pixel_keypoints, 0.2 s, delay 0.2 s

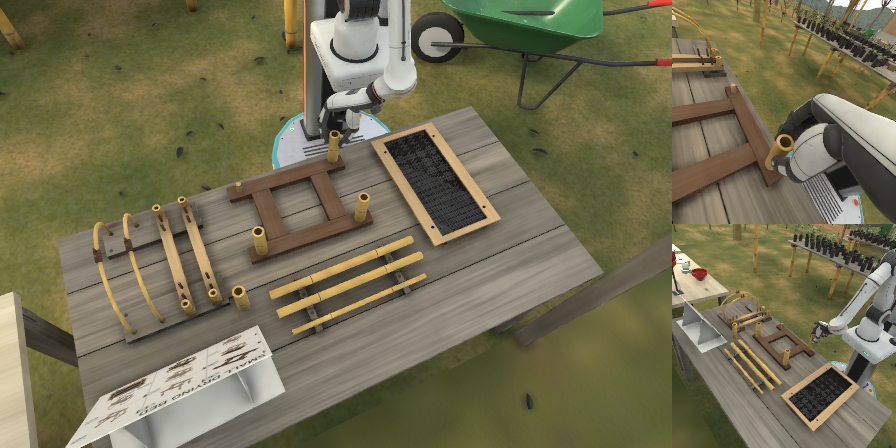R -4 -267 1351, -20 68 70, -89 -43 16, 24, tips 21 43 176, 34 88 178, 8 88 177, -15 61 80, -31 59 72. Base. Camera 1189, 6 -49 -87

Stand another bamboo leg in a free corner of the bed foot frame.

R506327507502379508494374506t502523493i498486495m500489496r500500500l501500500
